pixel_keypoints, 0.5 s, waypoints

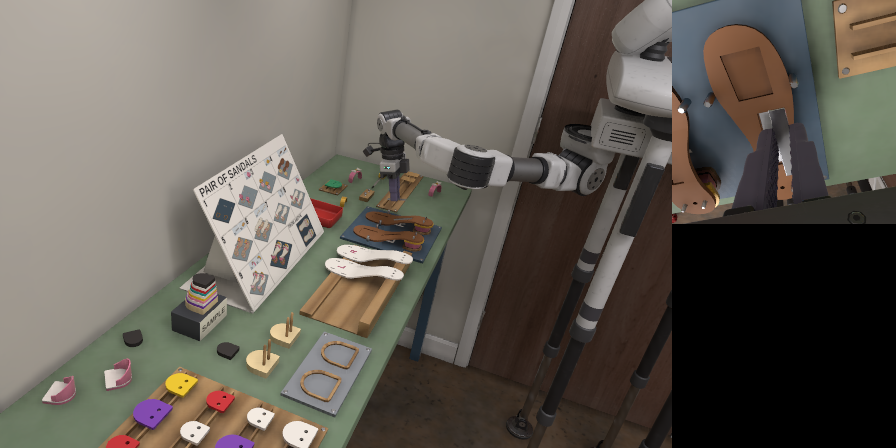R 177 -85 1639, 10 92 39, 38 -40 83, 11. Base. Camera 761, 11 -88 -47

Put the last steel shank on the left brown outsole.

R544423438551485438553481434 B500500500
